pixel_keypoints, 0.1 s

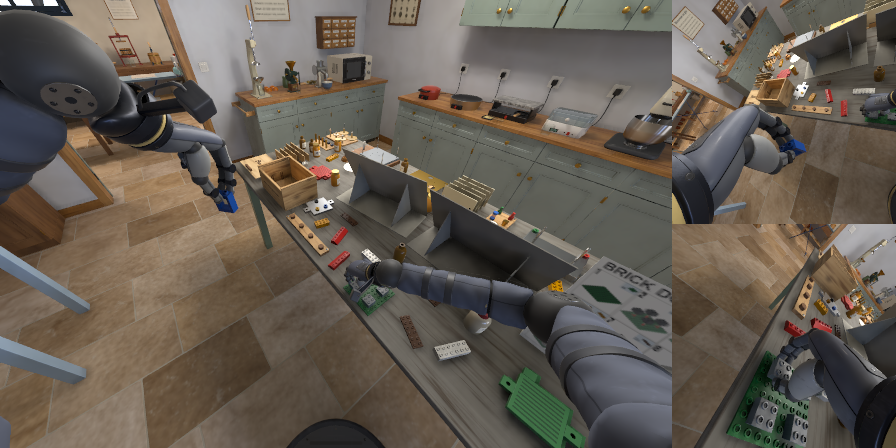R 68 209 765, 3 69 72, -61 -56 56, 25, tips 15 28 124, 23 68 125, 6 68 125, -10 43 56, -22 41 51. L -203 -58 397, 0 73 69, -14 68 -72, 10, tips 15 -33 124, 24 -57 125, 6 -59 125, -10 -43 56, -22 -42 51. Base. Head 0 43. Camera 709, 0 -73 -68

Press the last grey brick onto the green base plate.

R520562506521596511516586500t504533487i499482494m499484493r500500500l500500500 L355344501383454510388444491t502480493i498511496m500508496r500500500l500500500 B500500500 E501500
